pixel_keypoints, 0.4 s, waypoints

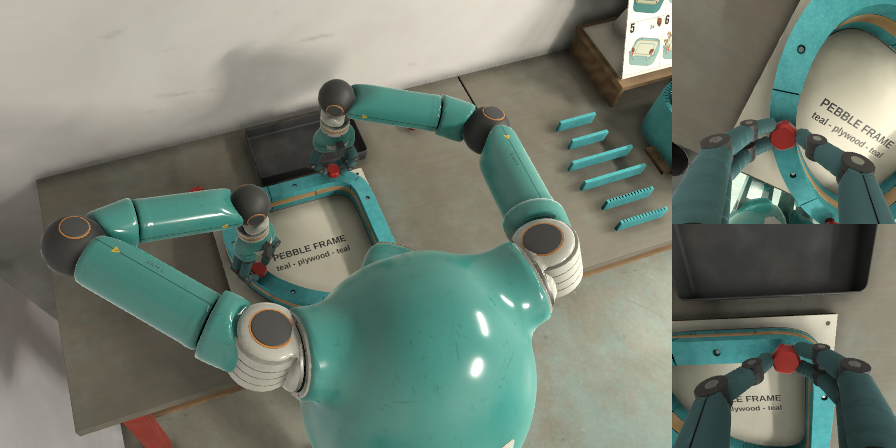R -9 -125 1500, -4 51 86, 94 -27 21, 22, tips 0 -19 145, 12 19 146, -12 20 146. L -160 87 1366, -4 51 86, 67 -62 40, 21, tips 0 20 145, 12 -17 146, -12 -20 146. Base. Camera 1325, 4 -51 -86

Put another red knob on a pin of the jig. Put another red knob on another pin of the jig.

R498366501491411507501419496t500520492i500484494m500483494 L419519500430563494416561506t500479491i500513495m500517494 B500500500
